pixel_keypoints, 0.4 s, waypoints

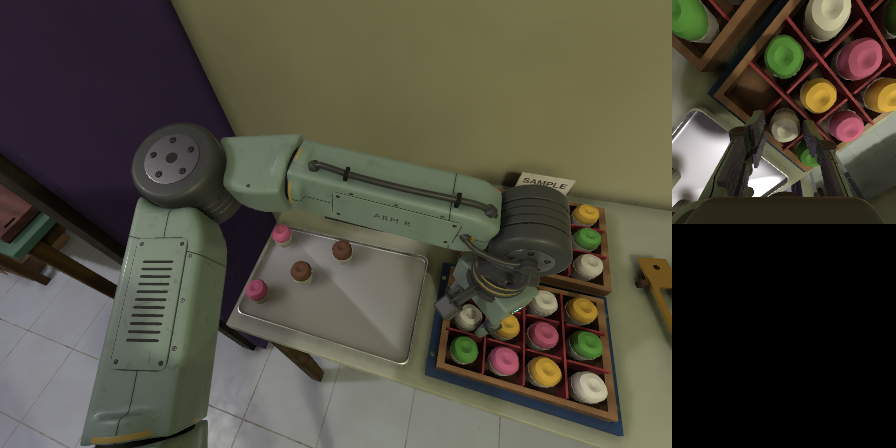R 218 143 516, 12 56 82, 45 71 -54, 48. Base. Camera 584, -12 -56 -82

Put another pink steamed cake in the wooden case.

R636551448602575462633635453 B500500500
